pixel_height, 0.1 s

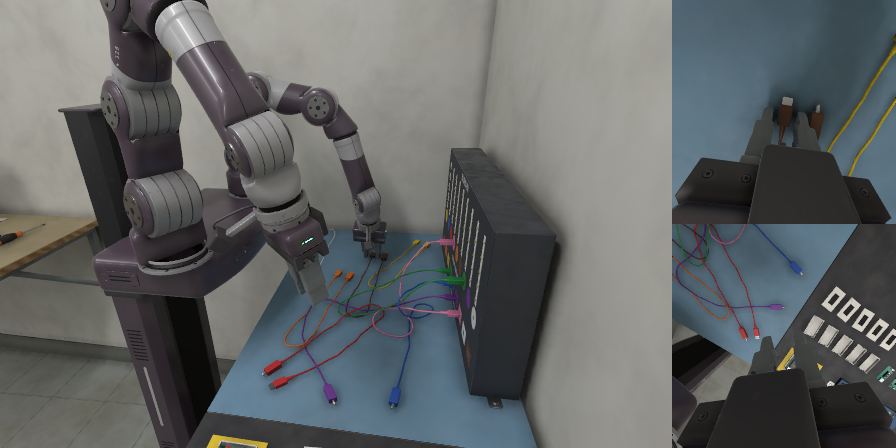R -44 300 458, 21 97 13, 55 0 -84, 26. L 99 545 1029, 11 93 36, 96 -1 -29, 27. Base. Camera 562, -1 40 92, 100 3 0

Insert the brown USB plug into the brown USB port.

R311288262500500500500 L371253011500500500499 B500500500
